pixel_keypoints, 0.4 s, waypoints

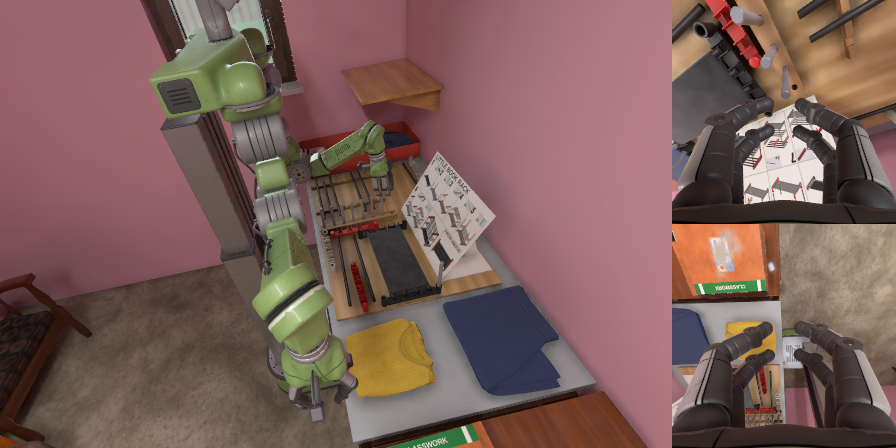R -18 280 546, 13 75 65, -98 20 -4, 23, tips 18 -20 147, 18 19 147, -18 19 147, -18 -20 146. L 202 -135 1306, 29 76 59, 34 -65 67, 22, tips 18 19 146, 18 -19 147, -18 -19 147, -18 19 147. Base. Camera 952, -13 -74 -66

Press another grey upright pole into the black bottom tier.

R476693500502739500475749500t500500500i500501500m500500500r500500500 L543443555549474551548483552t500500500i500500500m500500500r500500500 B500500500
